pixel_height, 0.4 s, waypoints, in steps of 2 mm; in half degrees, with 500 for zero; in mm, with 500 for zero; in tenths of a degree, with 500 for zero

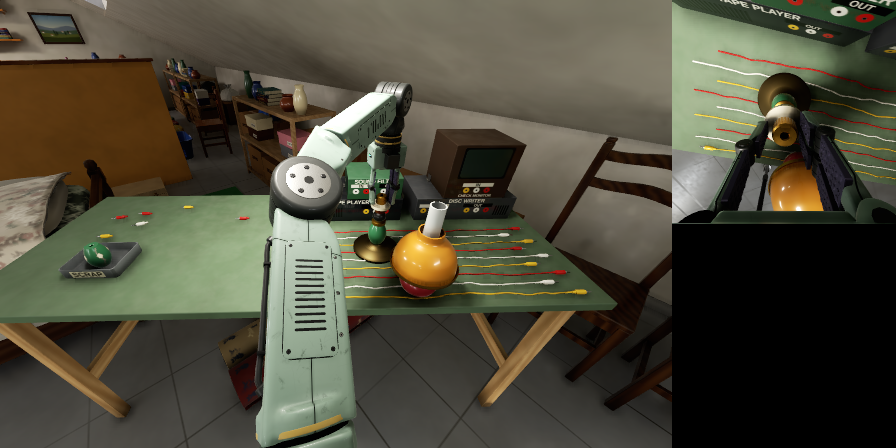R 127 342 616, 0 100 0, 97 0 22, 40. Base. Camera 1313, 0 58 82, 100 0 0

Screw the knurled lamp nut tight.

R381195486500390500500 B500500500
